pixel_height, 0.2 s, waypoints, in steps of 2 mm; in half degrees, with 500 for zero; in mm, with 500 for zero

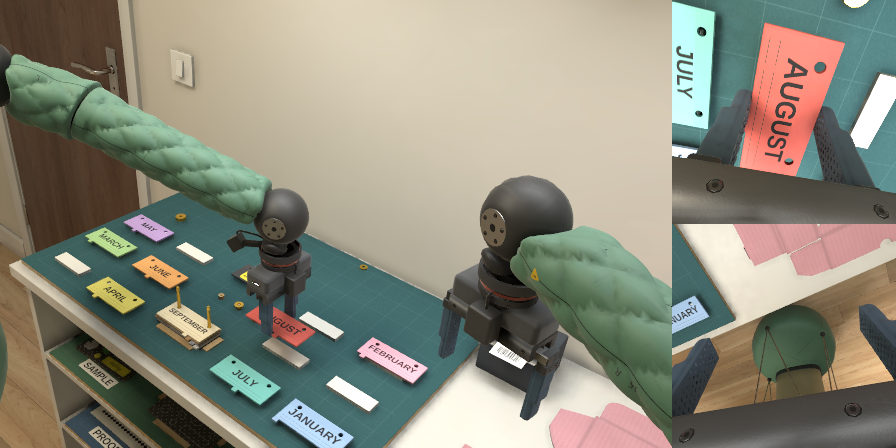R 207 515 543, 0 100 0, 64 0 -77, 110. L -54 717 871, 0 100 0, 62 0 78, 49. Camera 1606, 3 51 86, 100 -6 0

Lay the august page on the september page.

R486374545500500500500 L252305452500500500495
